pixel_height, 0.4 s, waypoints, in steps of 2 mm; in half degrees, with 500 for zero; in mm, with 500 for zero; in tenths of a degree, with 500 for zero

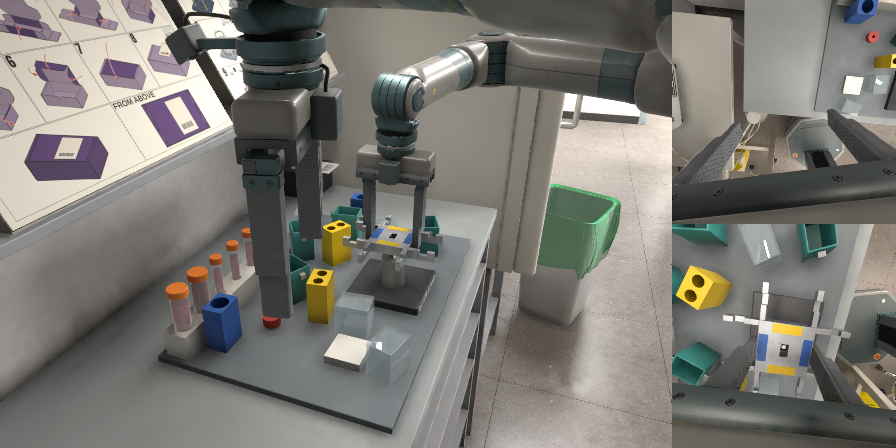R 94 461 853, 0 100 0, 92 0 -39, 76. L -44 254 429, 0 100 0, 16 0 99, 128. Base. Camera 1484, -1 45 89, 100 2 0

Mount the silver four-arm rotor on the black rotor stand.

R392243505501501500490 L295259615500500500500 B500500500
